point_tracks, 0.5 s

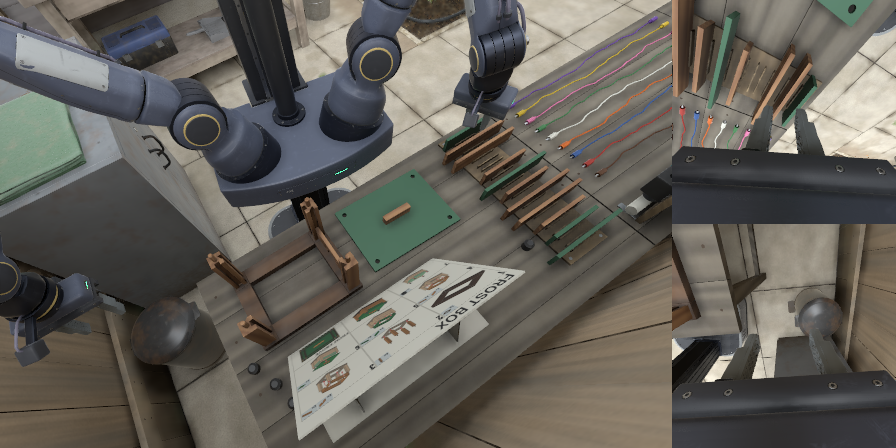R -443 177 603, 9 46 88, -84 51 -19, 56. L 328 -239 746, 26 23 94, -82 -45 34, 24. Base. Camera 777, -9 -46 -88
0: (43.2, 301.5, 0.497)
1: (119.5, 305.7, 0.610)
2: (80.0, 328.8, 0.596)
10: (484.9, 88.2, 0.634)
11: (466.6, 117.0, 0.754)
12: (485.1, 123.6, 0.739)
base: (0.000, 0.000, 0.000)

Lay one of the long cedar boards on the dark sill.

0: (43.4, 301.4, 0.497)
1: (119.6, 305.7, 0.610)
2: (80.1, 328.7, 0.596)
10: (508.2, 83.7, 0.705)
11: (494.7, 109.1, 0.822)
12: (508.7, 118.8, 0.804)
